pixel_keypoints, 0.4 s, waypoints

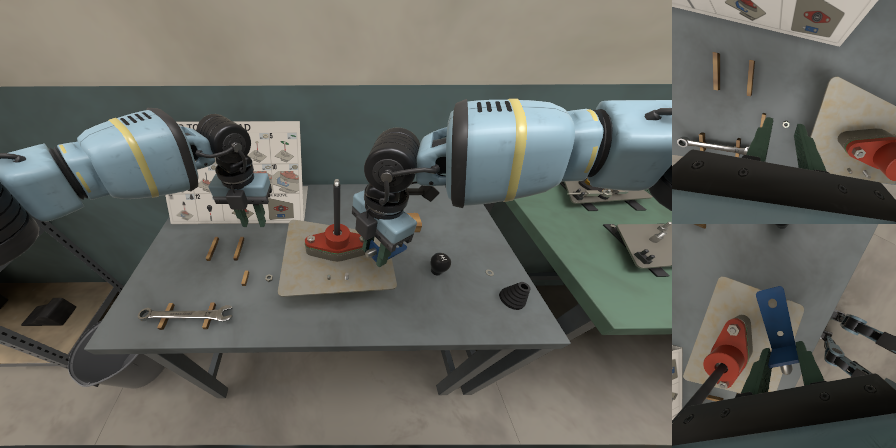R 78 57 504, -1 70 71, 54 60 -59, 34. L -196 -7 599, 1 69 72, 100 1 -2, 31. Base. Head 0 46. Camera 1337, 0 -70 -72

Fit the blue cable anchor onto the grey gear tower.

R502505502500554500502581503 L402432500 B500500500
